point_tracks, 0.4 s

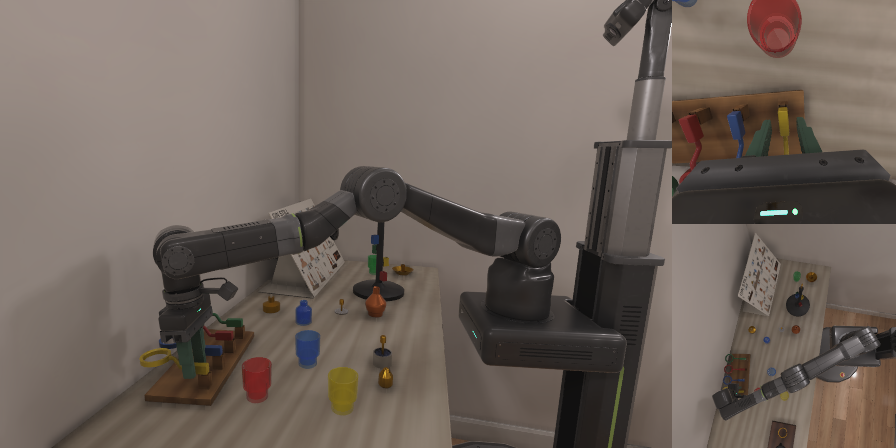R -264 262 719, 7 98 18, -8 18 -98, 36. Base. Camera 450, 2 -98 -18
0: (184.5, 302.7, 0.698)
1: (199.8, 355.7, 0.747)
2: (186.7, 371.8, 0.692)
base: (0.000, 0.000, 0.000)

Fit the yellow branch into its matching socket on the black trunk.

0: (184.6, 302.7, 0.698)
1: (195.9, 360.7, 0.729)
2: (191.2, 366.4, 0.709)
